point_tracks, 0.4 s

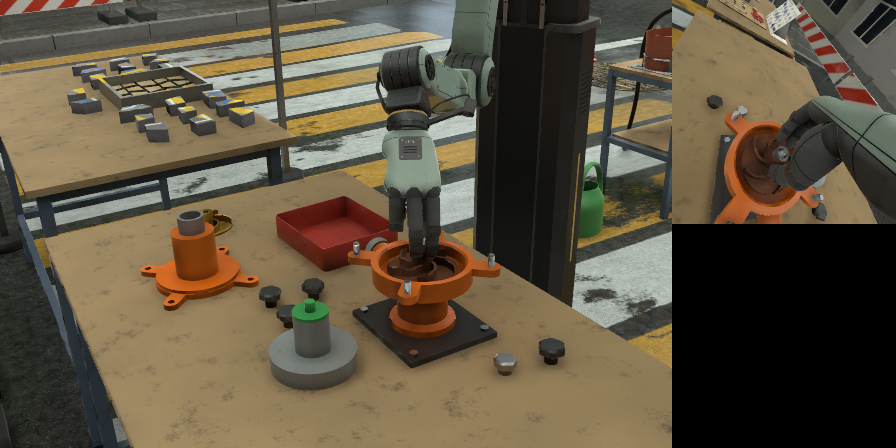R 132 23 1165, 5 91 41, -8 41 -91, 40, tips 19 27 148, 30 85 150, 8 86 150, -13 49 80. Base. Camera 1440, -5 -91 -41
0: (421.1, 164.2, 1.115)
1: (421.2, 230.0, 1.192)
2: (422.2, 247.0, 1.138)
3: (0.019, 0.027, 0.148)
4: (0.030, 0.085, 0.150)
5: (0.008, 0.086, 0.150)
6: (-0.013, 0.049, 0.080)
base: (0.000, 0.000, 0.000)

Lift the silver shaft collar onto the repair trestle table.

0: (421.2, 164.8, 1.116)
1: (421.2, 231.7, 1.188)
2: (422.1, 246.4, 1.141)
3: (0.019, 0.032, 0.148)
4: (0.030, 0.080, 0.150)
5: (0.008, 0.080, 0.150)
